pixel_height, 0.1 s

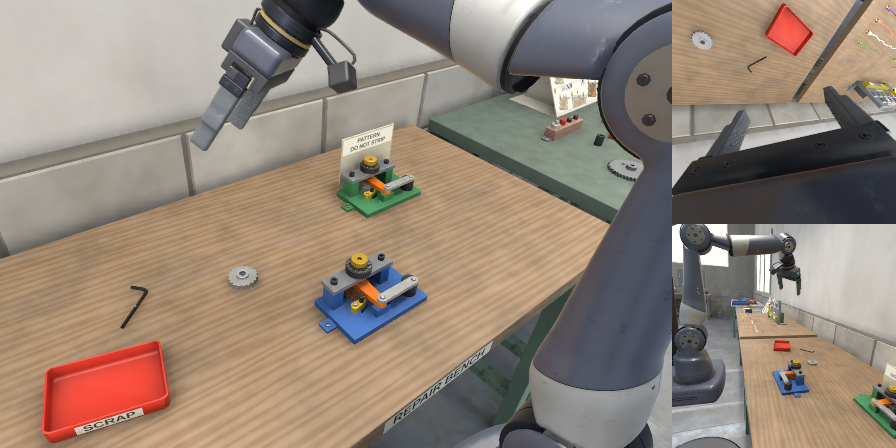R -119 249 519, -55 83 -8, -18 -22 -96, 99. Base. Camera 641, 3 59 80, 100 -5 0

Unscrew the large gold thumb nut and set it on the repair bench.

R246145360496515491465
